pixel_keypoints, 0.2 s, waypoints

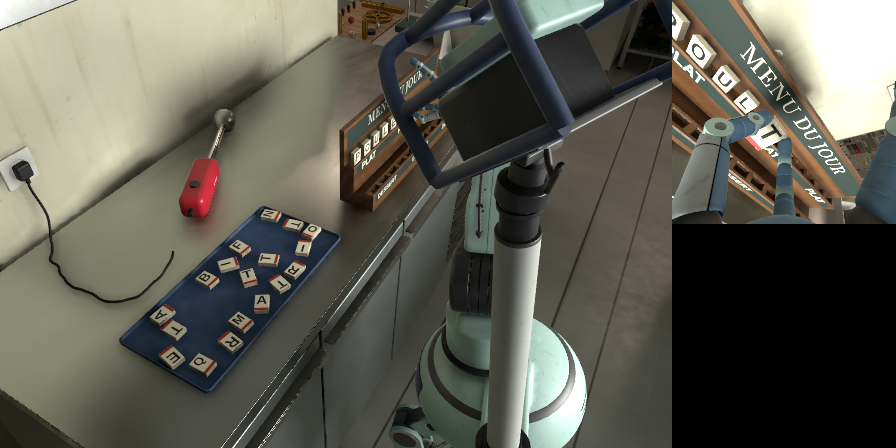R 210 -324 1505, -84 -7 53, 33 -85 41, 92, tips 0 -24 147, 98 57 126, -21 13 147. Base. Camera 971, -1 -75 -66

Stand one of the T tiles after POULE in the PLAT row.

R613324539566334538580293525t500506498i500500500m506492497 B500500500
